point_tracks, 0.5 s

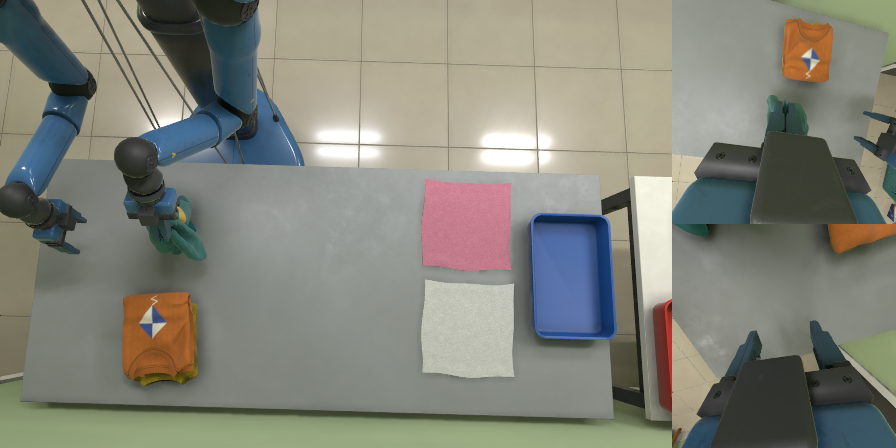R -646 28 1280, 7 34 94, -5 94 -34, 71. L -377 20 1124, -4 64 77, -100 -3 -2, 6. Base. Camera 1452, 1 -17 -99
0: (45.7, 217.1, 1.168)
1: (78.6, 217.1, 1.296)
2: (70.6, 251.8, 1.265)
10: (148.6, 194.7, 1.032)
11: (155.7, 232.2, 1.124)
12: (167.8, 232.6, 1.124)
base: (0.000, 0.000, 0.000)

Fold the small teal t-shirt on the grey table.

0: (45.7, 217.1, 1.168)
1: (78.6, 217.0, 1.296)
2: (70.6, 251.7, 1.265)
10: (168.1, 188.3, 0.981)
11: (172.3, 236.1, 1.056)
12: (184.6, 236.6, 1.056)
